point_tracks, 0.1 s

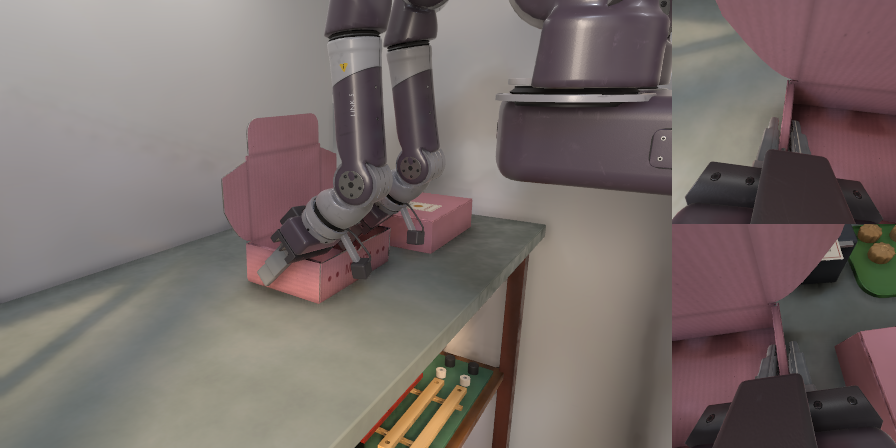R 22 27 943, -52 56 64, 56 -34 76, 17. L -99 77 774, -61 60 51, 57 -12 81, 17. Base. Camera 318, -1 -96 -28
0: (382.8, 200.2, 0.866)
1: (341.0, 240.8, 0.929)
2: (351.4, 233.9, 0.957)
10: (316.9, 226.2, 0.712)
11: (279.8, 269.6, 0.789)
12: (264.0, 274.2, 0.759)
base: (0.000, 0.000, 0.000)

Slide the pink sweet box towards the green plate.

0: (382.9, 202.8, 0.865)
1: (341.3, 241.8, 0.930)
2: (350.6, 235.4, 0.955)
10: (316.4, 228.6, 0.708)
11: (277.4, 271.4, 0.783)
12: (263.1, 275.6, 0.756)
base: (0.000, 0.001, 0.000)
